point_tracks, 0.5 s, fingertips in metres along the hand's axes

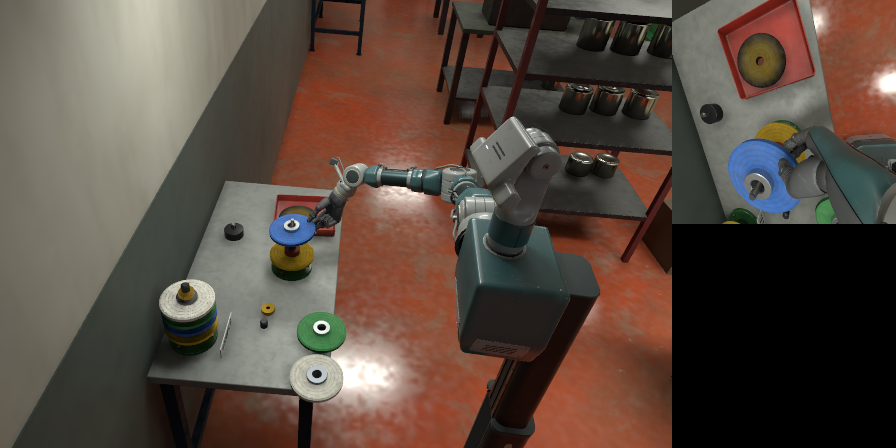R -89 -12 1685, -84 53 -12, 17 46 87, 8, tips 20 57 115, 22 82 127, 3 77 127, -10 40 66, -22 39 60. Base. Camera 1246, 6 -78 -63
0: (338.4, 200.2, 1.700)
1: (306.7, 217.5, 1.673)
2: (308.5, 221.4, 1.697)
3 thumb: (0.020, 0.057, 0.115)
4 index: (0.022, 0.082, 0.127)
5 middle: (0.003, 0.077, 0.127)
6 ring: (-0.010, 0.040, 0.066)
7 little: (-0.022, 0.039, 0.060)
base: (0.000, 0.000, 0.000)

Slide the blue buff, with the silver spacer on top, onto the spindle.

0: (338.8, 200.0, 1.699)
1: (306.1, 215.5, 1.661)
2: (309.9, 223.4, 1.710)
3 thumb: (0.017, 0.033, 0.121)
4 index: (0.022, 0.085, 0.127)
5 middle: (0.003, 0.080, 0.127)
7 little: (-0.021, 0.039, 0.060)
